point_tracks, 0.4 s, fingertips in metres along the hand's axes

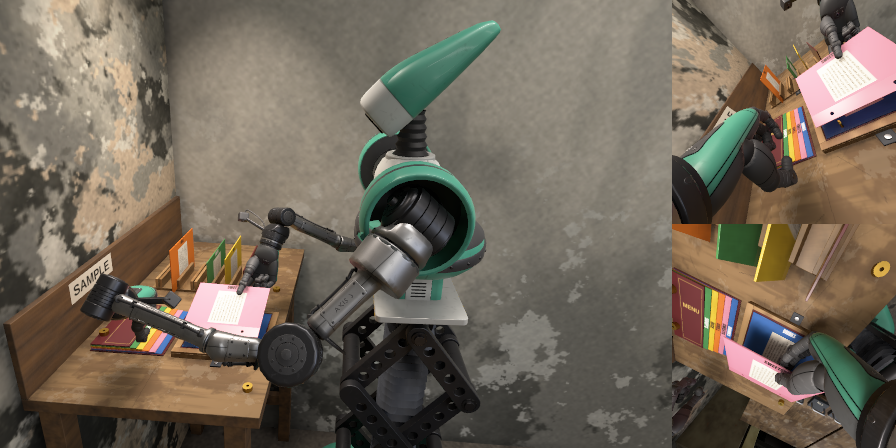R -235 168 1066, -35 57 -74, -9 77 63, 0, tips 15 41 125, 23 54 125, 8 53 126, -10 43 56, -22 41 51. L -399 220 922, -9 81 58, 9 59 -80, 17, tips 17 -25 106, 17 -70 108, 6 -43 75, -10 -40 66, -21 -39 60. Base. Camera 1500, 6 -94 -35
0: (262.7, 260.2, 1.156)
1: (239.4, 288.3, 1.060)
2: (239.8, 293.7, 1.073)
3 thumb: (0.015, 0.041, 0.125)
4 index: (0.023, 0.054, 0.125)
5 middle: (0.008, 0.053, 0.126)
6 ring: (-0.010, 0.043, 0.056)
7 little: (-0.022, 0.041, 0.051)
10: (138.4, 285.0, 0.853)
11: (145.8, 332.8, 0.908)
12: (150.2, 319.3, 0.937)
13 thumb: (0.017, -0.025, 0.106)
14 index: (0.017, -0.070, 0.108)
15 middle: (0.006, -0.043, 0.075)
16 ring: (-0.010, -0.040, 0.066)
17 little: (-0.021, -0.039, 0.060)
base: (0.000, 0.000, 0.000)

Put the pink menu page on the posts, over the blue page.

0: (262.3, 267.2, 1.165)
1: (239.4, 293.9, 1.066)
2: (239.8, 299.6, 1.077)
3 thumb: (0.016, 0.062, 0.116)
4 index: (0.021, 0.045, 0.121)
5 middle: (0.006, 0.043, 0.121)
7 little: (-0.021, 0.041, 0.051)
10: (138.4, 285.0, 0.853)
11: (145.7, 332.8, 0.908)
12: (150.2, 319.3, 0.937)
13 thumb: (0.017, -0.024, 0.106)
16 ring: (-0.010, -0.041, 0.066)
